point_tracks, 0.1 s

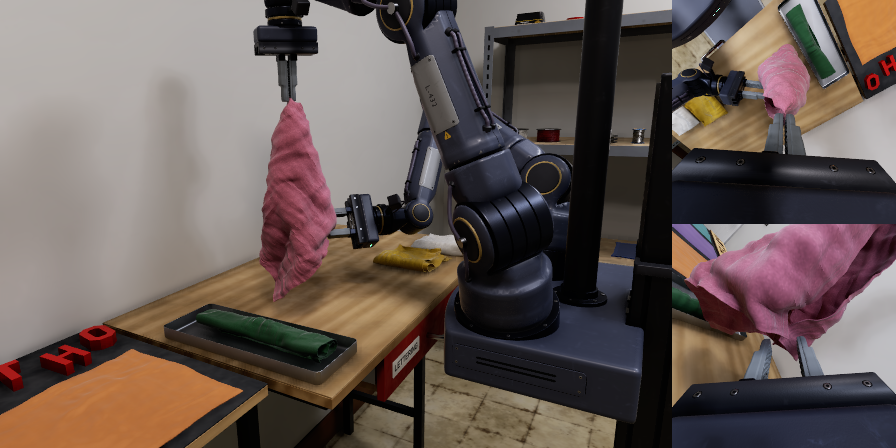R -36 1 1062, -95 7 -30, -17 -94 31, 32. L -90 -245 948, 3 97 24, -94 11 -31, 2. Base. Camera 1219, -3 -97 -24
0: (370.6, 219.5, 1.098)
1: (320.1, 234.9, 1.054)
2: (316.3, 212.1, 1.070)
10: (284.1, 26.9, 0.920)
11: (281.7, 94.3, 0.945)
12: (293.2, 94.0, 0.952)
base: (0.000, 0.000, 0.000)

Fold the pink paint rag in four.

0: (366.1, 219.5, 1.096)
1: (315.3, 234.6, 1.053)
2: (311.6, 212.6, 1.068)
10: (284.1, 26.9, 0.920)
11: (281.6, 94.2, 0.945)
12: (293.4, 93.9, 0.952)
